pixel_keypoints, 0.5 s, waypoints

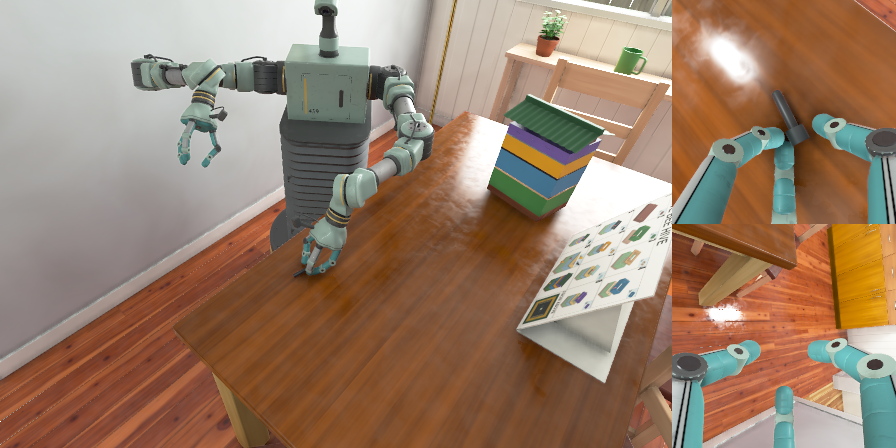R -385 -174 1068, -14 98 -12, -87 -18 -45, 50, tips 0 -33 146, 28 17 146, -28 17 146. L -61 117 1039, -40 82 40, -54 -57 63, 20, tips 0 37 147, 8 -4 147, -6 -3 147. Base. Camera 807, 3 -74 -68

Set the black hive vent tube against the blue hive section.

R365339500372408501342397498t500499500i500500501m500500501 L494510501473560498479571503t500491502i499500500m500500500 B500500500
